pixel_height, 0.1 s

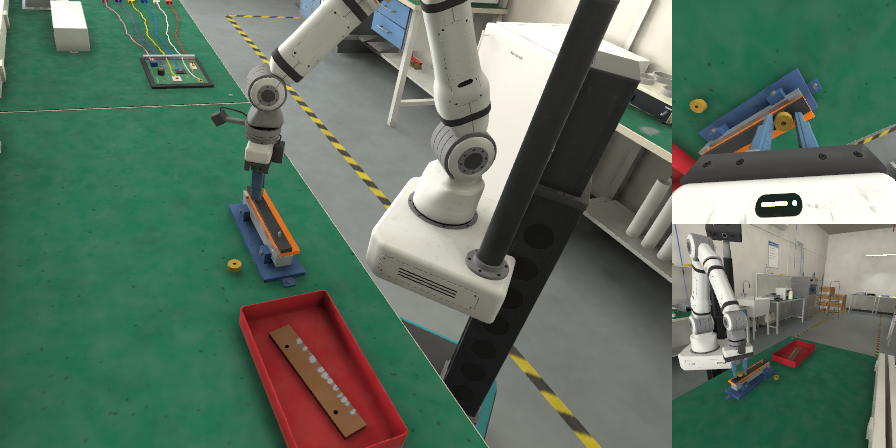R -72 608 925, -1 100 -1, 4 1 100, 31. Base. Camera 689, 9 59 81, 99 -15 0

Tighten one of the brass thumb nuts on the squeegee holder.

R257188080500499500500 B500500500
